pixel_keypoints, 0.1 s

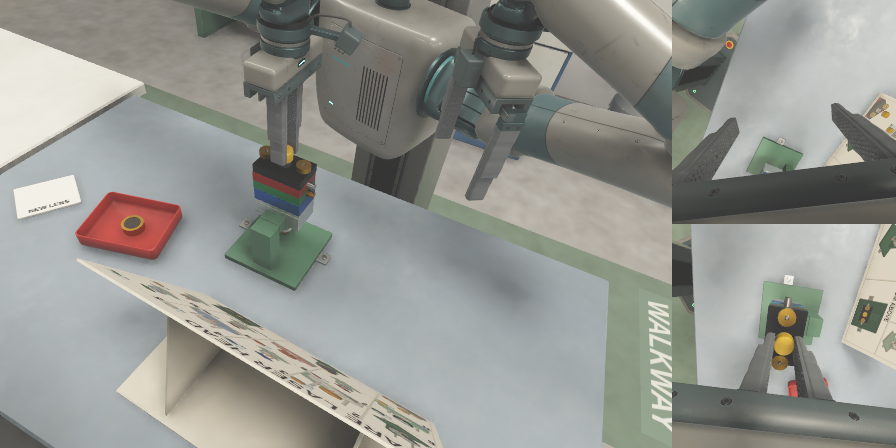R -80 -116 674, -9 68 73, -44 63 -64, 25. L 180 -95 628, -9 68 73, 15 74 -66, 128. Camera 1495, 9 -68 -73

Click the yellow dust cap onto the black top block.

R449286504451386491446396515 L650290500
